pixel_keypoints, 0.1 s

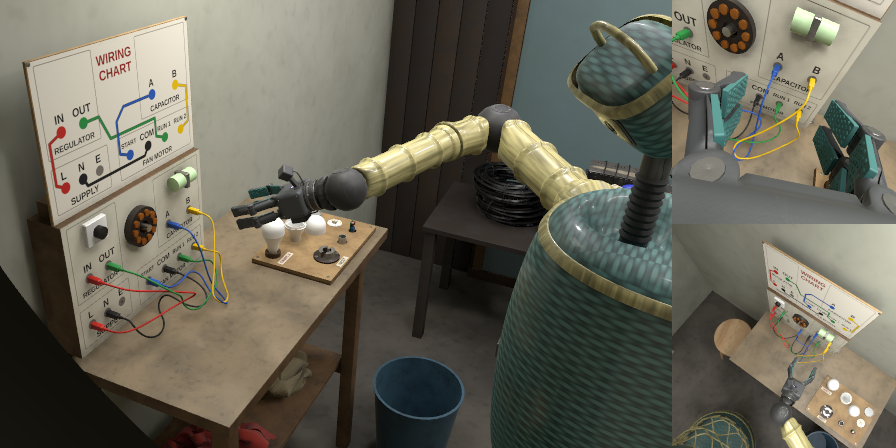R -188 -34 1449, -91 16 39, 29 -45 84, 79. Camera 907, 5 -88 -48

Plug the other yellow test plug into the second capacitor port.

R473460484415494477431461483
